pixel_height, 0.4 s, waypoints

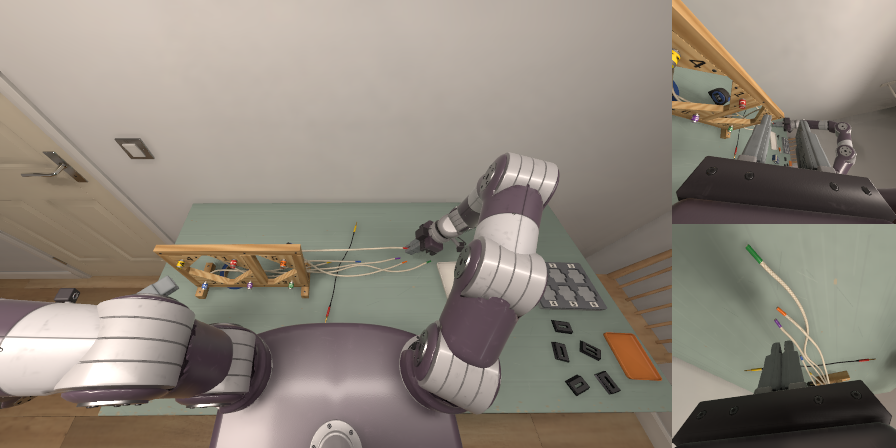R 259 732 422, -42 90 8, -17 0 -99, 5. L -349 483 192, 67 12 73, 43 -87 -25, 36. Base. Head 0 54. Camera 828, 0 81 59, 100 0 0

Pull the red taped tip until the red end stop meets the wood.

R394257055501501507495 L167285345 B500500500
